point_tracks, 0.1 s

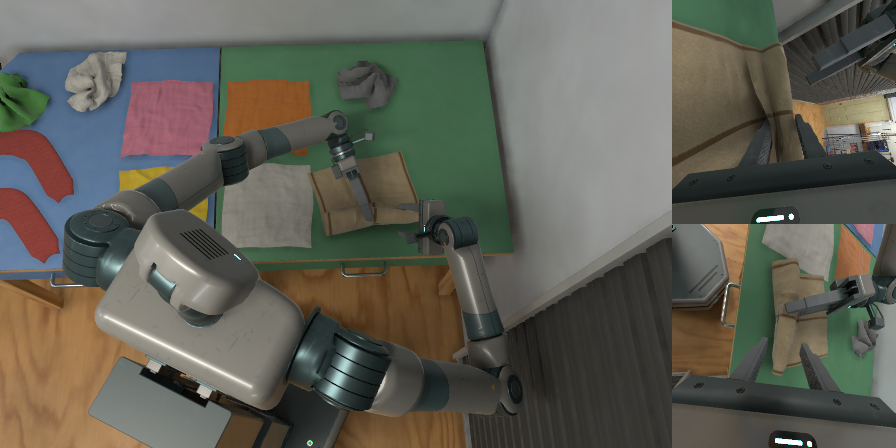R 178 -11 1528, -35 -13 93, 0 -99 -14, 60. L 88 -27 1599, 38 91 14, 1 15 -99, 41. Base. Camera 2357, 1 -34 -94
0: (426.2, 224.8, 1.417)
1: (403.1, 233.9, 1.534)
2: (403.5, 203.4, 1.522)
10: (350.6, 172.6, 1.583)
11: (367.9, 214.8, 1.569)
12: (366.5, 211.8, 1.630)
base: (0.000, 0.000, 0.000)

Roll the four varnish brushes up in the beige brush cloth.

0: (423.8, 224.1, 1.427)
1: (401.1, 233.2, 1.544)
2: (401.5, 202.9, 1.533)
10: (350.6, 172.5, 1.582)
11: (367.9, 214.6, 1.571)
12: (366.6, 211.9, 1.627)
